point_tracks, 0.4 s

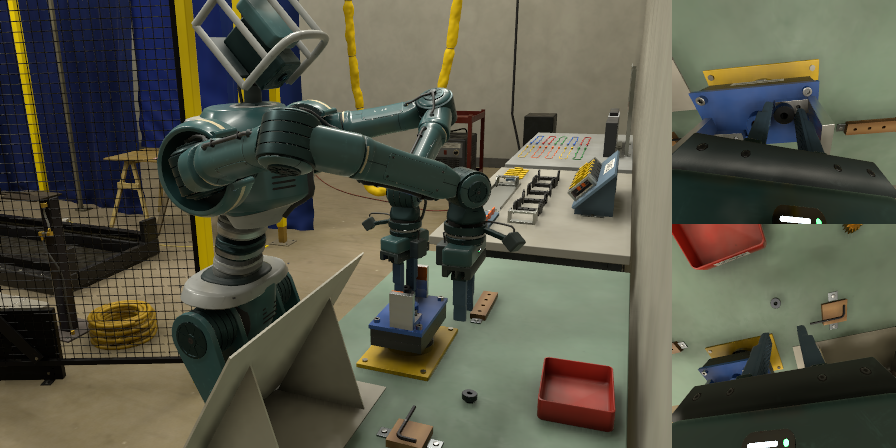R 216 143 1037, 3 96 27, -43 26 -87, 37. L 149 136 1313, 4 96 28, 69 -22 69, 32. Base. Camera 1434, -3 -96 -27
0: (464.1, 239.7, 1.005)
1: (466.5, 301.1, 1.062)
2: (458.2, 313.8, 1.013)
10: (404.1, 232.7, 1.280)
11: (411.6, 282.7, 1.331)
12: (396.9, 289.9, 1.295)
base: (0.000, 0.000, 0.000)

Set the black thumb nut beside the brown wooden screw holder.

0: (464.3, 239.3, 1.005)
1: (466.7, 300.7, 1.062)
2: (458.4, 313.4, 1.013)
10: (404.5, 232.6, 1.279)
11: (409.3, 285.9, 1.313)
12: (400.0, 286.4, 1.312)
